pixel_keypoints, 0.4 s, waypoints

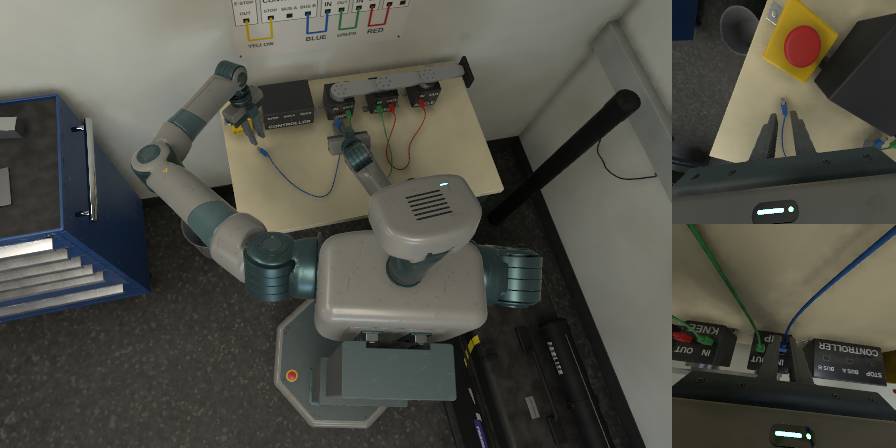R 8 -328 1572, -23 -52 82, -97 18 -15, 15. L -253 -278 1488, 13 49 86, 62 -72 32, 24. Base. Camera 1395, 8 -35 -93

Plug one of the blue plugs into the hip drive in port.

R510370501504350500498352502 L410331500 B500500500
